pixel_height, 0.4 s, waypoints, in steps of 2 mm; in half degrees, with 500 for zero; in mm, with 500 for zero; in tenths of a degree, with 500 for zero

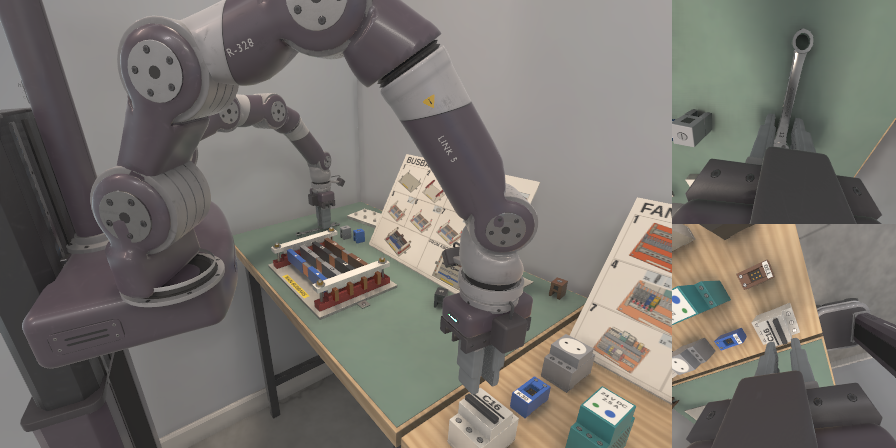R 166 374 364, 1 100 1, -93 1 -36, 21. L -70 481 1186, 0 100 0, -51 0 86, 26. Base. Camera 1361, -2 38 92, 100 6 0

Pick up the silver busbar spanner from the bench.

R478375494500500500500 L323225435 B500500500
